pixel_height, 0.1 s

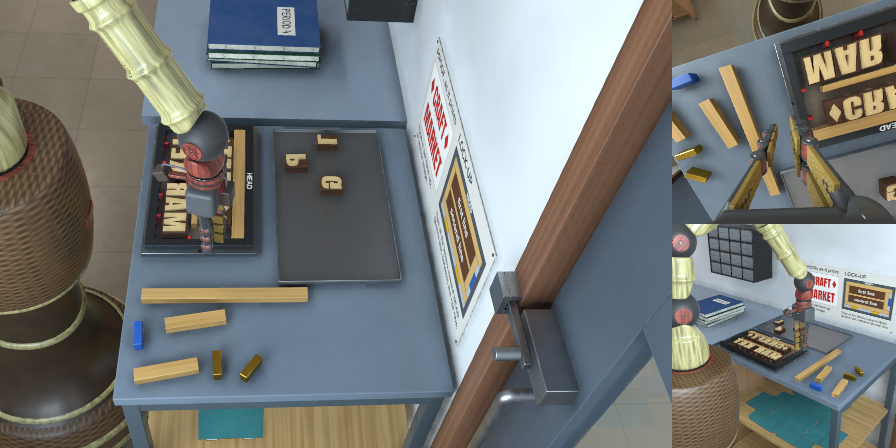R -140 1111 867, 0 100 1, 17 -1 99, 20. Base. Camera 1197, 7 77 64, 100 -9 0

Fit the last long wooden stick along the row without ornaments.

R213260080498476500500 B500500500
